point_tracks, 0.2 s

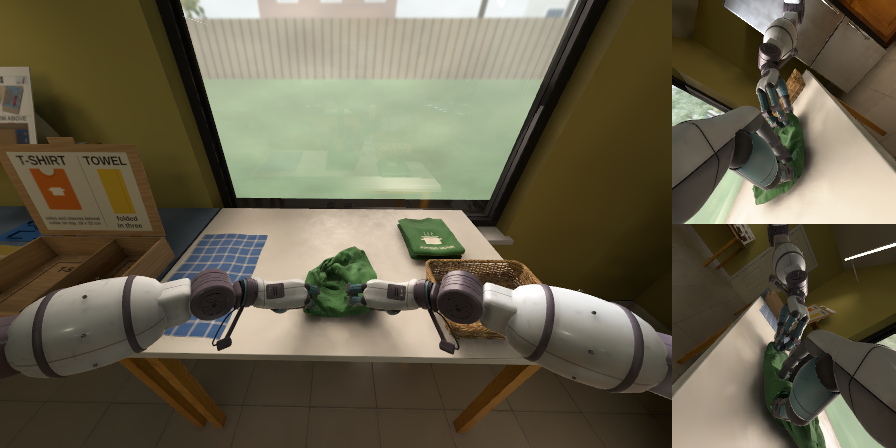R 78 220 625, -31 42 86, -93 -34 -16, 35, tips 21 30 153, 30 85 155, 6 86 155. L -81 221 630, 31 43 85, -93 32 17, 0, tips 21 -45 154, 29 -65 155, 6 -62 153. Base. Head 0 35. Camera 581, 0 -82 -57
0: (384.3, 295.9, 0.522)
1: (372.0, 304.7, 0.629)
2: (354.1, 299.0, 0.620)
3: (0.021, 0.030, 0.153)
4: (0.030, 0.085, 0.155)
5: (0.006, 0.086, 0.155)
10: (285.1, 295.0, 0.528)
11: (303.1, 302.5, 0.632)
12: (309.6, 300.6, 0.629)
13: (0.021, -0.045, 0.154)
14: (0.029, -0.065, 0.155)
15: (0.006, -0.062, 0.153)
base: (0.000, 0.000, 0.000)
head: (0.000, 0.609)

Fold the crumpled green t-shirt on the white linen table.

0: (389.7, 295.1, 0.520)
1: (377.9, 304.5, 0.628)
2: (357.0, 297.9, 0.618)
3: (0.021, 0.025, 0.153)
4: (0.030, 0.090, 0.155)
5: (0.006, 0.091, 0.155)
13: (0.024, -0.074, 0.142)
14: (0.029, -0.043, 0.146)
15: (0.007, -0.056, 0.150)
